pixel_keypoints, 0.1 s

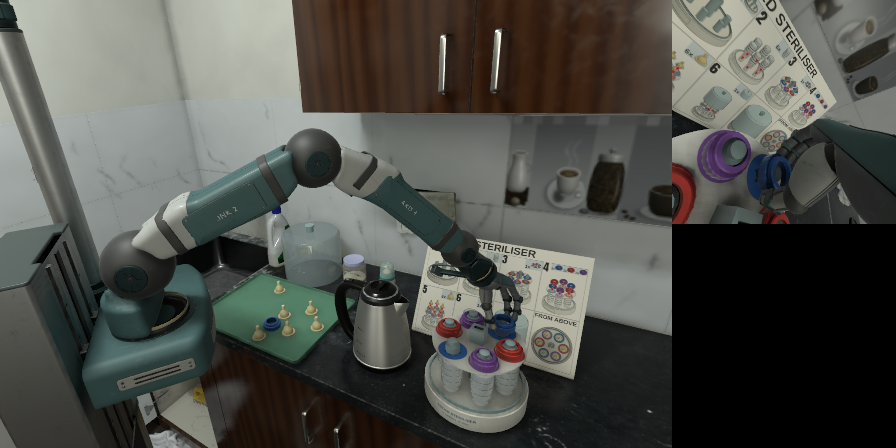R 382 219 882, 21 97 15, 84 -26 49, 48, tips 15 14 124, 24 76 125, 6 77 125. Base. Camera 752, -7 -92 -38

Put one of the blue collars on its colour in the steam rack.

R655574506657654509671641501t501511499i499494499m500495499 B500500500
